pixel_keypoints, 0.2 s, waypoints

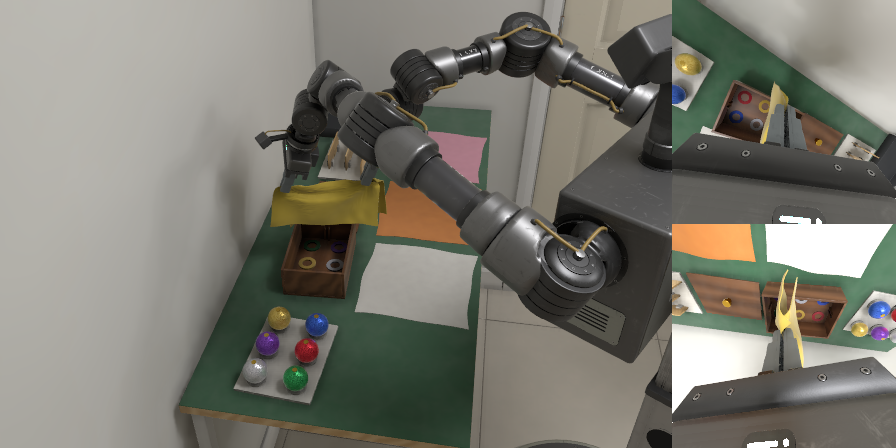R 67 -101 1573, -30 67 68, 11 73 -67, 2. L -111 -85 1562, -29 67 68, -11 -73 67, 3. Base. Camera 1120, -4 -79 -61

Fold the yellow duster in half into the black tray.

R548369500529427499530434501 L464380500449434501451447499 B500500437
